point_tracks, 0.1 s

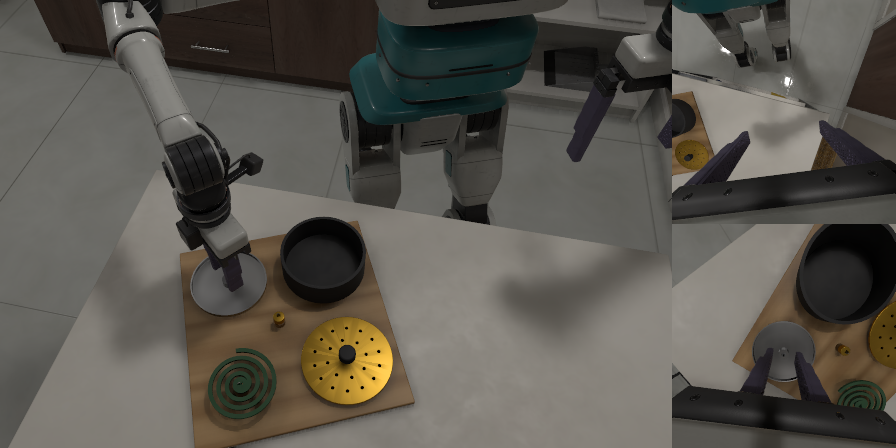R -176 78 890, -1 58 81, 62 64 -46, 40. L 398 -112 763, 0 59 81, 98 -15 11, 128. Base. Camera 813, 0 -59 -81
0: (213.4, 228.4, 0.792)
1: (216.5, 258.6, 0.903)
2: (236.0, 283.9, 0.876)
10: (664.0, 72.5, 0.666)
11: (670.4, 135.3, 0.771)
12: (572.0, 149.7, 0.754)
base: (0.000, 0.000, 0.000)

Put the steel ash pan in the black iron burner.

0: (213.3, 230.3, 0.796)
1: (216.5, 260.2, 0.907)
2: (235.9, 285.4, 0.880)
10: (663.9, 72.4, 0.666)
11: (670.4, 135.2, 0.771)
12: (572.0, 149.6, 0.754)
